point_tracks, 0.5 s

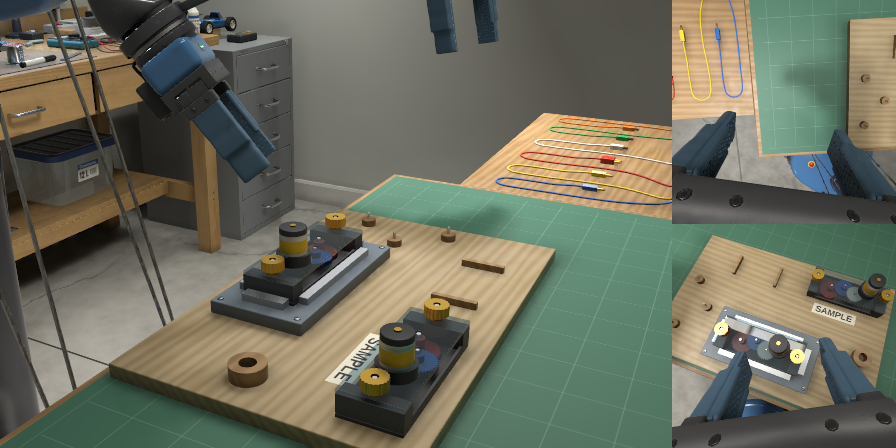R -78 -65 715, 60 77 22, 2 27 -96, 70. L 178 -250 1015, 17 95 25, -66 30 -69, 94. Base. Camera 370, 0 -93 -37
0: (170.7, 51.7, 0.688)
1: (256.7, 146.7, 0.758)
2: (248.5, 163.9, 0.672)
10: (454.6, -55.1, 0.986)
11: (442.9, 43.4, 0.976)
12: (488.5, 32.5, 1.055)
base: (0.000, 0.000, 0.000)

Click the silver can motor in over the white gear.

0: (155.8, 36.9, 0.688)
1: (242.9, 136.4, 0.753)
2: (231.3, 147.9, 0.666)
10: (454.4, -55.1, 0.986)
11: (442.8, 43.4, 0.976)
12: (488.4, 32.4, 1.055)
